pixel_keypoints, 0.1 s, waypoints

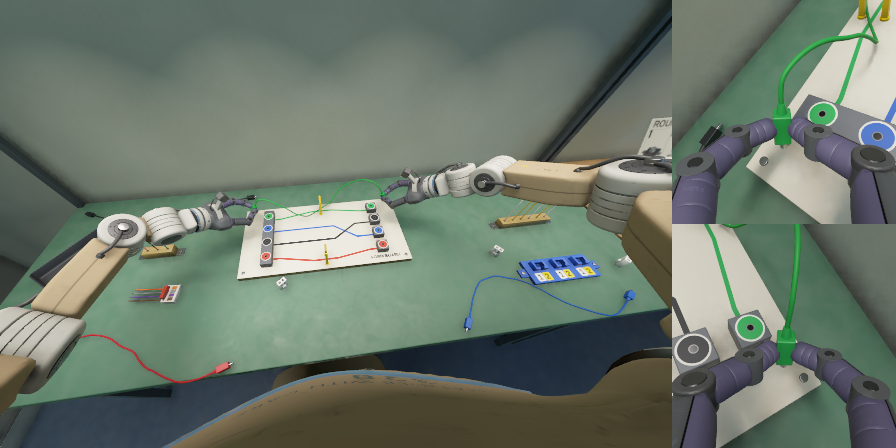R 163 -92 729, -61 6 79, 39 -84 37, 6, tips 0 -11 145, 0 12 146. L -261 -46 692, 50 -22 84, 67 71 -21, 6, tips 0 11 146, 0 -12 146. Base. Camera 1369, 0 -62 -78

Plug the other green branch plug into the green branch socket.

R581451510544459497546454493t500524487i500464478 L383495508422479499418474497t500476487i500534480 B500500500
